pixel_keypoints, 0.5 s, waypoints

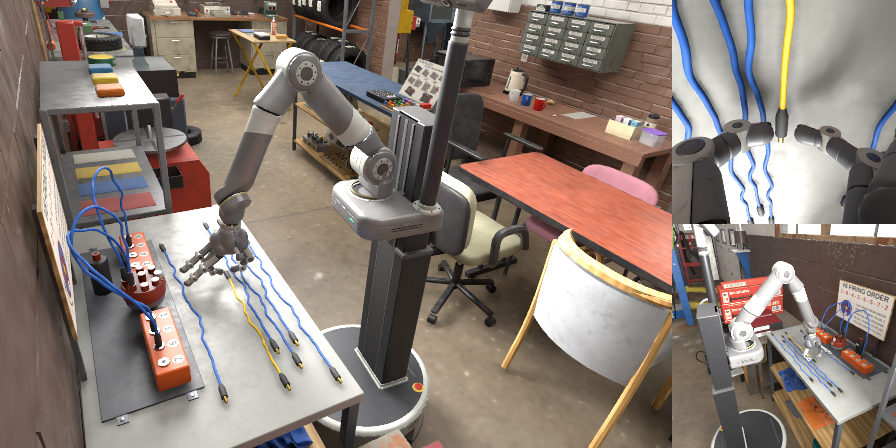R -344 152 1451, -20 80 57, -88 12 -47, 22, tips 0 -23 158, 30 125 156, 0 22 160, -30 125 157. Base. Camera 904, 7 -86 -50

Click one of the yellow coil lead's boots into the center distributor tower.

R388533499393576500377580497t500500500i500501501m500500500r500500500 B500500500
